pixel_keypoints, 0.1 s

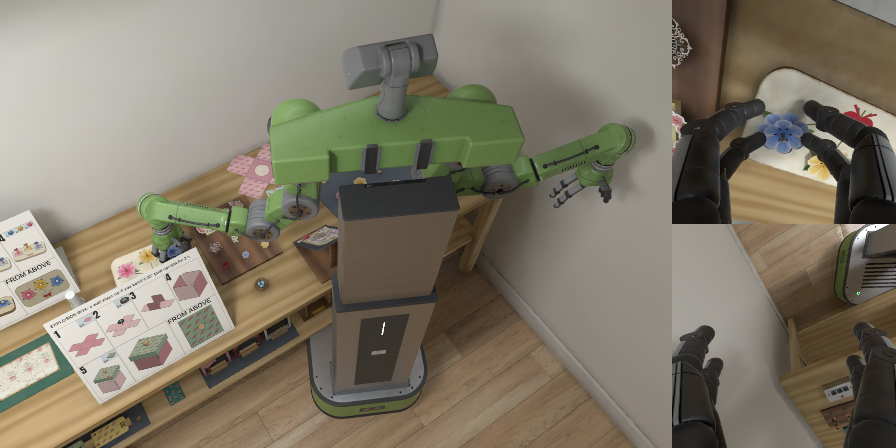R 713 -80 1657, 0 54 84, -99 10 -6, 126, tips 18 -74 147, 18 74 147, -18 74 147, -18 -74 147. L -508 91 1790, -1 54 84, -66 63 -41, 35, tips 18 25 146, 18 -26 146, -18 -26 146, -18 26 147. Base. Camera 1602, 0 -54 -84

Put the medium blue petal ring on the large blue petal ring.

R757420500765454500717462500m500500500 L329513500333548501345536498t500500500i500500500m500500500r500499500 B500500500
